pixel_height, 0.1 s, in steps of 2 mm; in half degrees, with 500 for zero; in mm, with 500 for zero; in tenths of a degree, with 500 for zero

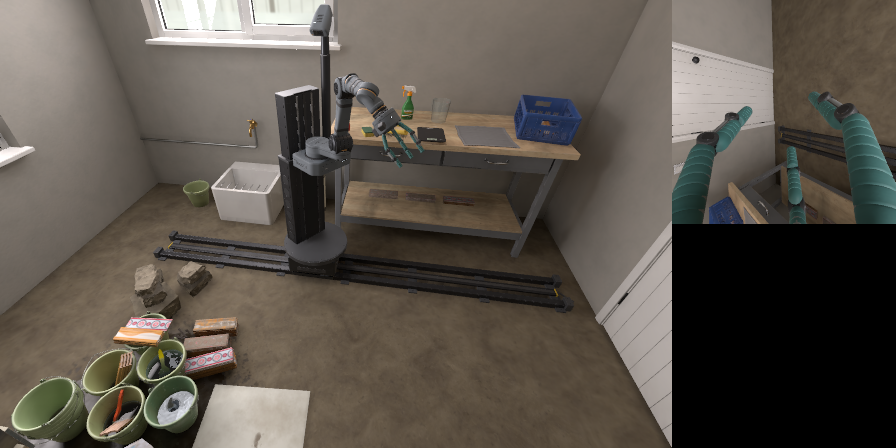R 296 574 1178, 58 69 -43, -79 36 -50, 98. Base. Camera 1704, 0 61 79, 100 0 0

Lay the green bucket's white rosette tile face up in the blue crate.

R410156565500500500500 B450461448
